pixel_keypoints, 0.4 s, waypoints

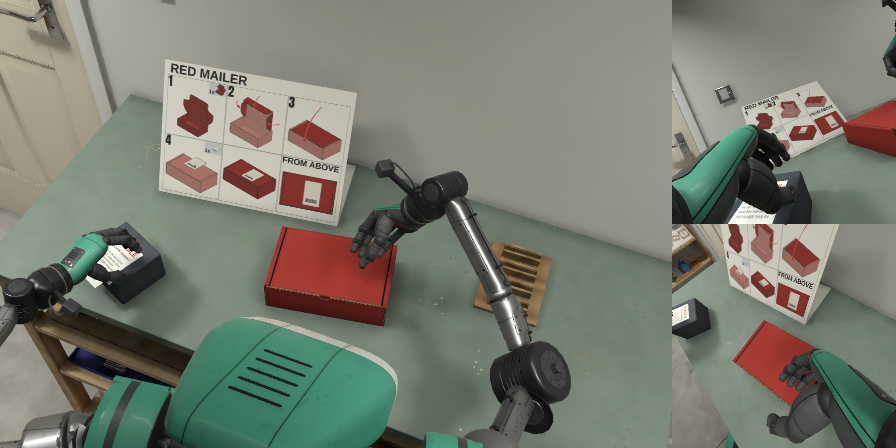R 46 56 1350, -55 81 22, -14 -35 93, 46, tips 14 16 124, 21 77 126, 4 77 125, -13 78 122, -28 80 109. L -397 70 1419, 53 18 83, -29 96 -2, 32, tips 15 -23 125, 21 -70 125, 4 -71 125, -12 -71 122, -28 -73 110. Base. Camera 1280, 3 -63 -78

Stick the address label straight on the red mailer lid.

R561465500t500500500i500500500m500500500r500500500l500500500 L210565492260588497270548490t500500500i500500500m500500500r500500500l500500500
